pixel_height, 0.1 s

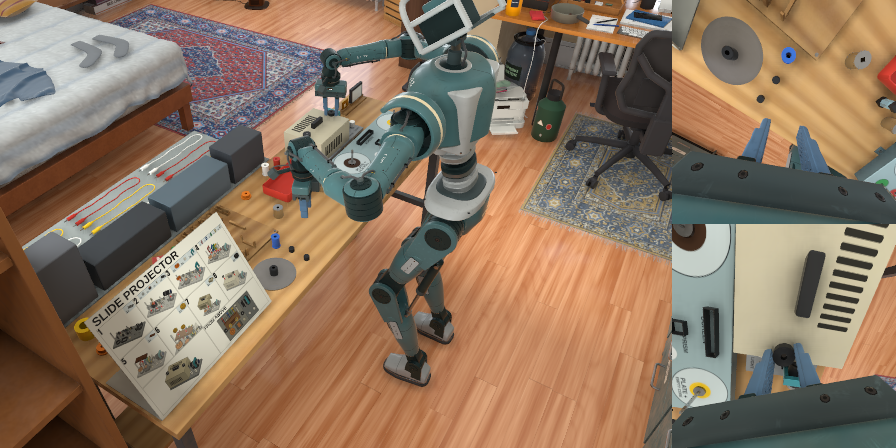R -27 1080 1840, 0 100 0, -99 0 14, 28. L -96 1051 1246, 1 100 0, 15 0 99, 37. Base. Camera 1201, -1 67 75, 100 1 0

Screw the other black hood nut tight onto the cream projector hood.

R330111121500553500498 B500500500
